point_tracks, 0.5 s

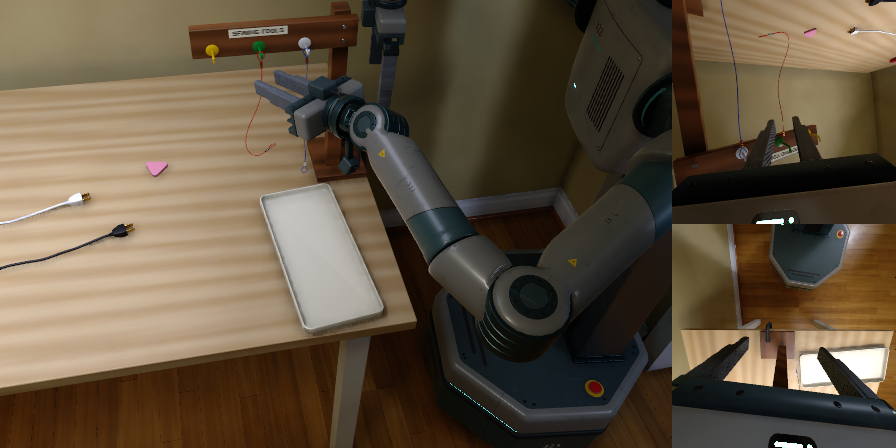R 85 -282 1272, -5 66 75, 7 75 -66, 128. L -112 -243 1131, -68 -40 61, -72 51 -47, 32. Camera 987, 5 -66 -75
0: (385.1, 22.7, 1.182)
1: (374.3, 55.5, 1.321)
2: (383.3, 101.6, 1.223)
10: (316.4, 102.8, 1.058)
11: (258.6, 88.7, 1.119)
12: (281.7, 76.4, 1.143)

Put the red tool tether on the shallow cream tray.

0: (385.2, 22.7, 1.182)
1: (374.4, 55.5, 1.321)
2: (383.3, 101.6, 1.223)
10: (305.6, 99.6, 1.077)
11: (250.0, 81.7, 1.136)
12: (272.1, 71.2, 1.159)
